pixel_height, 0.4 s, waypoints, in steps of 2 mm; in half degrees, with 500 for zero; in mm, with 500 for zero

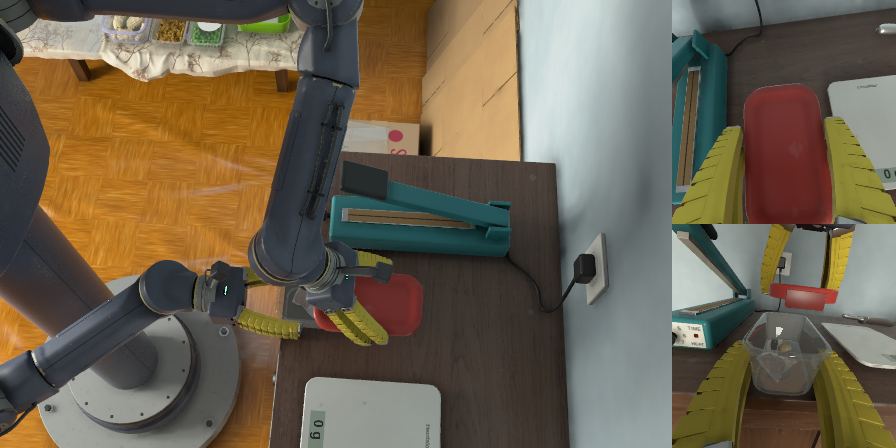R -73 1256 420, 99 3 -9, -9 0 -100, 76. L 52 1173 391, 56 82 -5, -8 0 -100, 93. Camera 2081, -1 91 41, 100 1 0

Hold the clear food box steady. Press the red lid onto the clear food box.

R302302412500499501495 L338291446500499501493
